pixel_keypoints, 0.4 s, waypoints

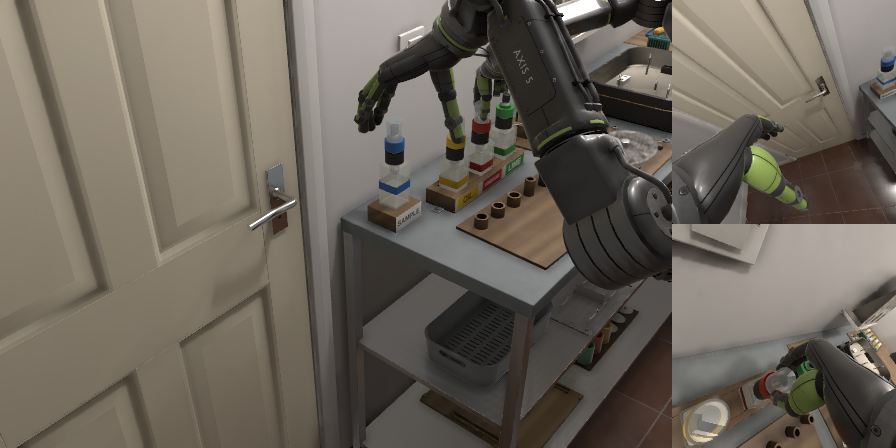R 328 -254 1554, 1 83 55, 5 -55 83, 26, tips 15 26 124, 24 68 126, 6 67 125, -10 43 56, -22 42 51. L 102 -127 901, 5 84 54, 86 24 -45, 96, tips 15 12 123, 21 -106 124, 4 -106 125, -13 -107 122, -28 -104 102. Base. Camera 831, -4 -84 -54

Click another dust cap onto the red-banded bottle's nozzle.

R651260504646342507643333500t504528490i498485496m500487495r500500500l501499500 L578217500619365500538342500 B500500500
